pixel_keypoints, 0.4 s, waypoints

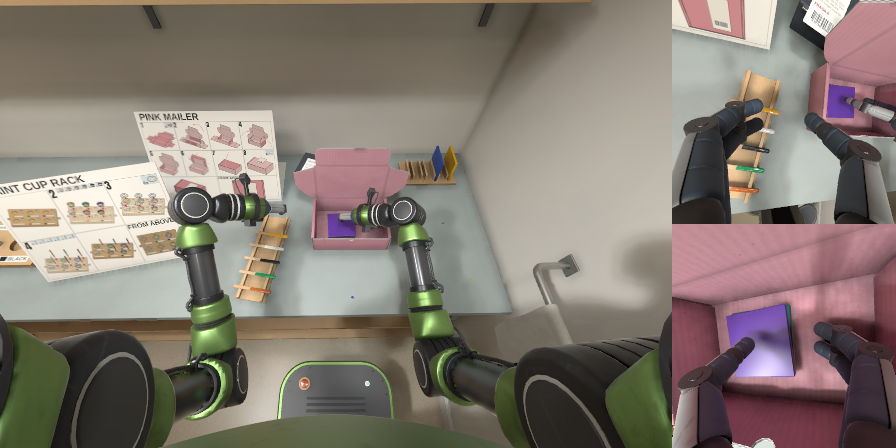R 61 -8 904, -24 12 96, 96 14 22, 66, tips 0 -42 145, 12 40 147, -12 41 146. L -182 -30 765, 18 6 98, 98 -12 -17, 45, tips 0 32 145, 12 -31 146, -12 -30 146. Base. Head 0 58. Camera 800, 0 -53 -85

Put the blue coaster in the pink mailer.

R552472396526476419554479409t500500500i500500500m500500500 L412475500445480499421485501t500500500i500500500m500500500 B500500500
